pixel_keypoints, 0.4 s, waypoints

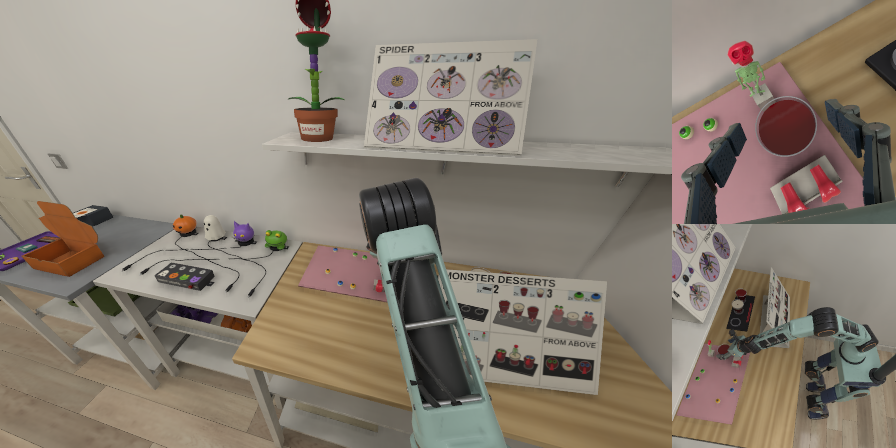R 226 149 907, 34 34 87, 86 26 -44, 100. Base. Head 5 31. Camera 697, 0 -86 -52

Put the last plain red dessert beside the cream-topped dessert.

R551548518 B500500500 E500499
